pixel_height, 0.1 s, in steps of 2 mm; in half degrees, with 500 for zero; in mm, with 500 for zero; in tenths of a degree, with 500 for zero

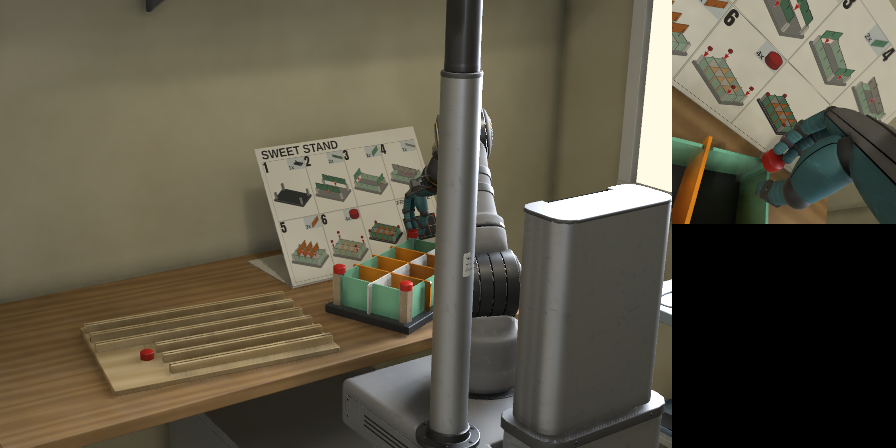R 169 638 1983, -1 100 1, -42 -1 91, 30, tips 13 18 105, 18 61 106, 4 61 105. Base. Camera 1597, 0 30 95, 100 0 0

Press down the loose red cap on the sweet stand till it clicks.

R411223481499500500499t500500500i500500500m500500500 B500500500
